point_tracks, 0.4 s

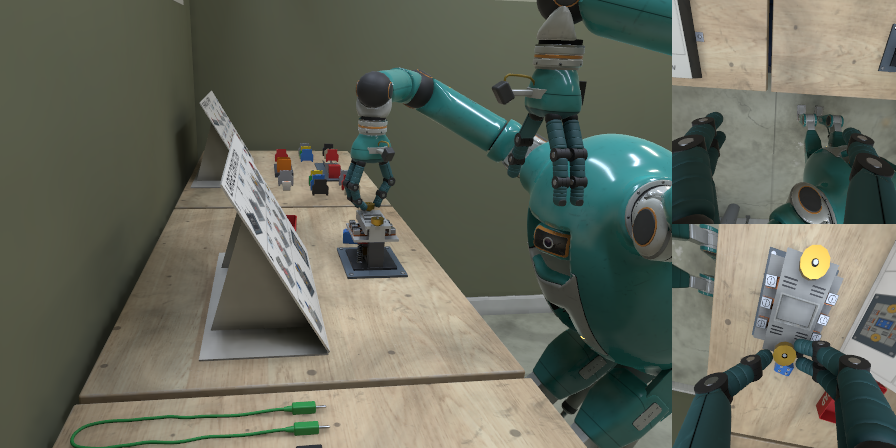R 71 -49 1153, -3 95 33, -89 13 -44, 24, tips 0 -21 146, 12 19 146, -12 20 147. L 279 -61 734, -3 95 32, -15 -32 94, 126, tips 0 75 145, 12 -74 147, -12 -74 147. Base. Camera 443, 3 -95 -32
0: (370.7, 144.9, 1.114)
1: (376.6, 199.0, 1.162)
2: (359.1, 201.2, 1.143)
3: (0.000, -0.021, 0.146)
4: (0.012, 0.019, 0.146)
5: (-0.012, 0.020, 0.147)
10: (552.0, 89.1, 0.696)
11: (513.6, 167.1, 0.802)
12: (567.8, 192.9, 0.666)
13: (0.000, 0.075, 0.145)
14: (0.012, -0.074, 0.147)
15: (-0.012, -0.074, 0.147)
base: (0.000, 0.000, 0.000)

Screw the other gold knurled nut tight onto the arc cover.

0: (369.8, 145.0, 1.115)
1: (368.3, 197.3, 1.175)
2: (366.5, 203.0, 1.134)
3: (0.000, -0.021, 0.145)
4: (0.012, 0.020, 0.146)
10: (551.9, 89.5, 0.696)
11: (513.6, 167.5, 0.803)
12: (567.7, 193.4, 0.666)
